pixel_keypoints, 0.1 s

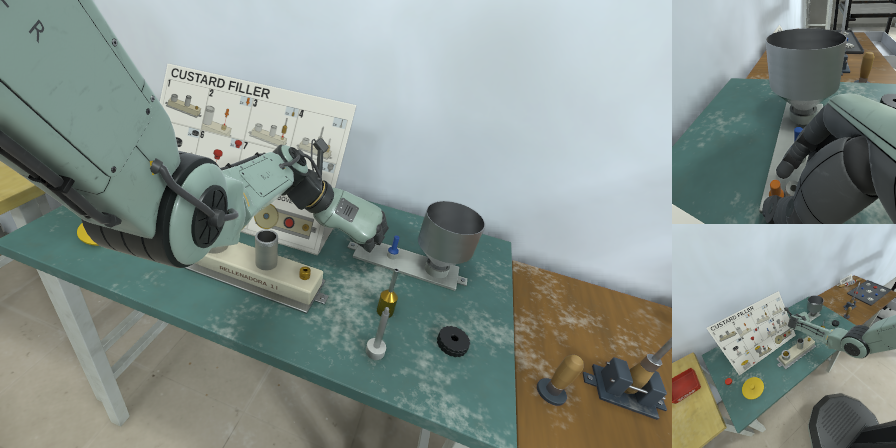R 68 16 848, 19 36 91, 88 36 -33, 11, tips 19 35 148, 20 77 150, 8 53 90, -13 49 80. Camera 545, 11 -81 -58

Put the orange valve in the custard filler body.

R522479505525507503535514506t500504500i500497500m500500500r500500500
